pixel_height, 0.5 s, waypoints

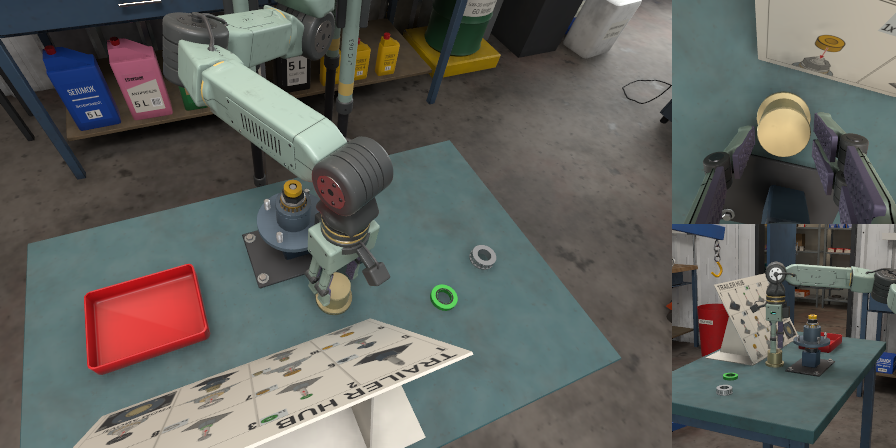R 40 574 302, 0 100 0, -80 -1 -59, 53. Base. Camera 642, 6 81 58, 100 -7 0

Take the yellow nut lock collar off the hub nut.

R320236177500566500488 B500500500
